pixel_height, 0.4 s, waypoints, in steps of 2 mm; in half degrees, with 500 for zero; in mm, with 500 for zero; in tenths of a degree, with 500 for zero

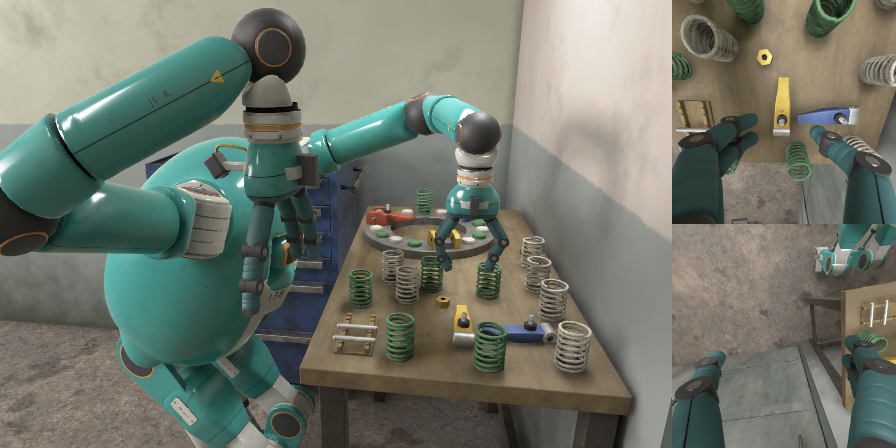R -66 218 503, 0 100 1, 30 0 95, 126, tips 0 -75 146, 12 74 147, -12 74 147. L 236 349 829, -1 100 0, 98 1 -21, 57, tips 0 38 145, 12 -36 147, -12 -36 147. Base. Camera 1287, -1 31 95, 100 2 0

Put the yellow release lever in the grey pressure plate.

R278269535500500500500 L461298431499500499501t500500500i500499500m500499500 B501500500
